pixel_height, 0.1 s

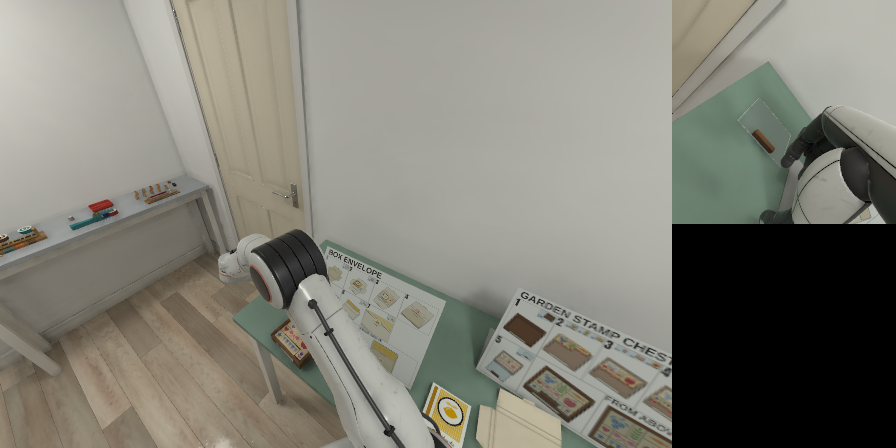R -170 762 629, 29 95 -8, 54 -9 84, 40, tips 21 24 177, 22 109 178, 9 62 106, -14 57 94, -30 55 85. Base. Camera 844, 0 57 82, 100 0 0

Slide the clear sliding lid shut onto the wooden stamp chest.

R297281075505500498499t500500500i499500500m500500500r500500500l500500500 B500500500
